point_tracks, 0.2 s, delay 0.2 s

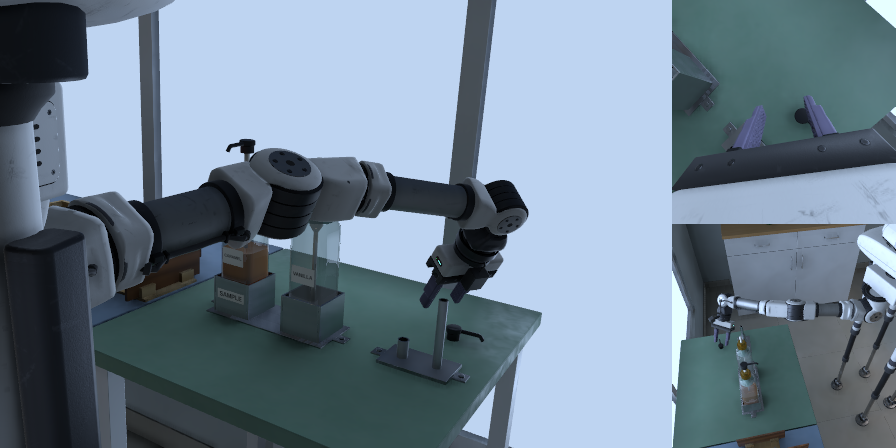R 183 127 1111, -28 68 68, 89 -8 44, 54. Base. Camera 491, 5 -96 -27
0: (470.3, 251.4, 1.029)
1: (423.0, 299.0, 1.094)
2: (458.3, 293.6, 1.127)
base: (0.000, 0.000, 0.000)

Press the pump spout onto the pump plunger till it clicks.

0: (485.7, 263.7, 1.017)
1: (434.0, 304.6, 1.090)
2: (469.1, 298.8, 1.122)
